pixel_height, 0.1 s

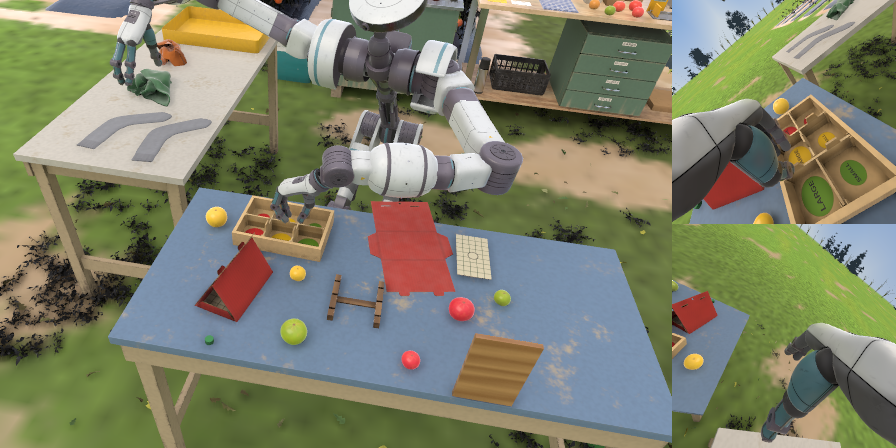R -521 655 1397, 0 100 0, -38 0 -92, 119, tips 21 -14 152, 30 130 154, 6 130 155. L -63 957 1132, -4 100 0, 96 4 -28, 20, tips 21 -37 153, 30 -78 154, 5 -79 155. Base. Camera 1074, 4 65 75, 100 -6 0

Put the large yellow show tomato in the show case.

R141069419 L293214121500500500501t500500500i500500500m500501500 B500500500
